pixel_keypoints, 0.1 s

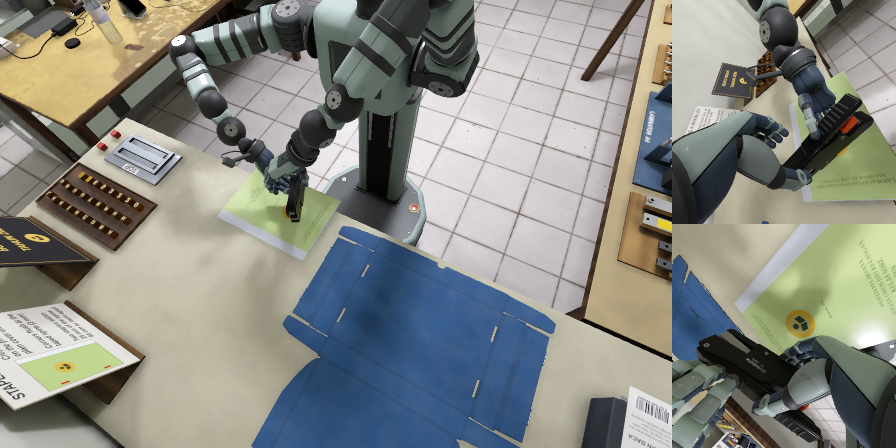R -105 -101 861, 88 39 -26, 3 51 86, 61, tips 13 -1 106, 17 72 106, 3 74 105, -10 75 103. L -105 -95 792, 13 50 85, 99 -2 -14, 55, tips 13 -6 105, 18 -73 105, 3 -74 105, -10 -73 102. Base. Camera 1606, -6 -48 -87

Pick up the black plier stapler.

R420416500456428507459451492t499517501i500487499m500494500r500496500 L443395526473445522440446523t500500500i500500500m500500500r500500500 B500500500
